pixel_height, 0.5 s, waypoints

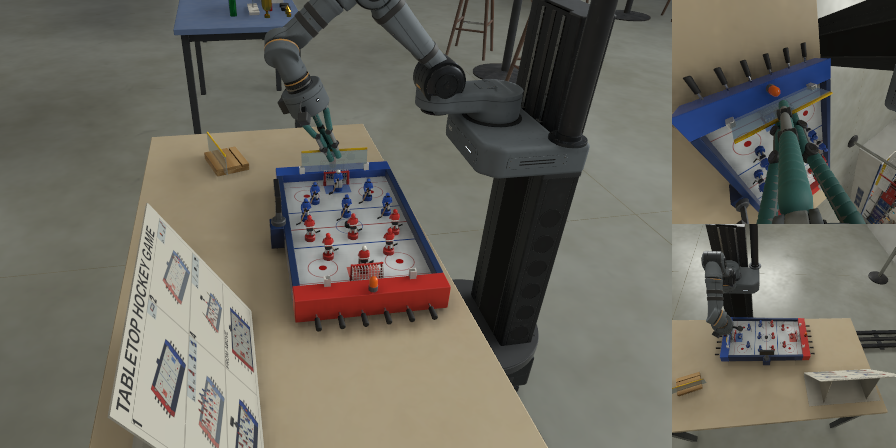R 2 632 1273, 40 91 7, 70 -35 62, 8. Base. Camera 739, 1 55 83, 100 -1 0

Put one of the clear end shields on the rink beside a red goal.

R332154105500500500492 B500500500
